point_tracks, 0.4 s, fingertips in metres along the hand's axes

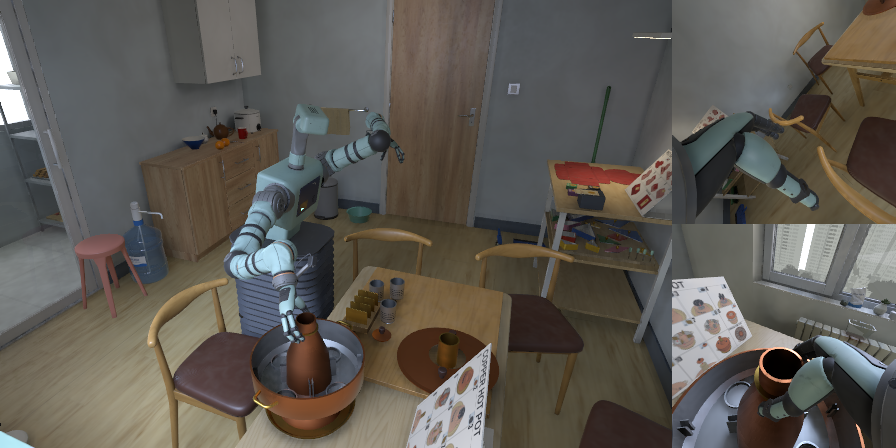R -74 260 1020, 54 83 16, -35 39 -85, 56, tips 12 4 104, 16 72 105, 2 73 105. L 269 -310 2000, 1 91 42, -88 -19 43, 81, tips 13 10 103, 18 -89 104, 3 -90 105. Base. Camera 1658, -1 -91 -42
0: (277.6, 289.5, 1.001)
1: (311.0, 319.3, 1.052)
2: (298.5, 338.0, 0.988)
3 thumb: (0.012, 0.004, 0.104)
4 index: (0.016, 0.072, 0.105)
5 middle: (0.002, 0.073, 0.105)
10: (391.6, 134.3, 1.949)
11: (380.8, 157.7, 2.021)
12: (400.3, 160.2, 1.978)
13 thumb: (0.013, 0.010, 0.103)
14 index: (0.018, -0.089, 0.104)
15 middle: (0.003, -0.090, 0.105)
base: (0.000, 0.000, 0.000)

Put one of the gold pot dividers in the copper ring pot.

0: (277.5, 289.5, 1.001)
1: (312.4, 317.1, 1.061)
2: (296.6, 340.6, 0.980)
3 thumb: (0.013, -0.005, 0.104)
4 index: (0.018, 0.083, 0.105)
5 middle: (0.004, 0.083, 0.105)
10: (391.5, 134.2, 1.949)
11: (380.8, 157.7, 2.022)
12: (400.3, 160.2, 1.978)
